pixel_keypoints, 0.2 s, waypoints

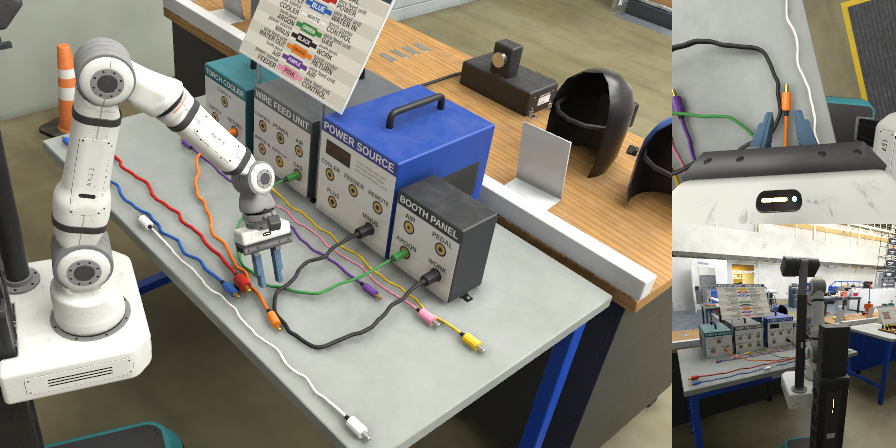R -141 117 1634, 13 95 28, -86 25 -45, 29. Base. Camera 1162, 7 -81 -59

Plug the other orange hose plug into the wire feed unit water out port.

R429511490447587488426596489 B500500500
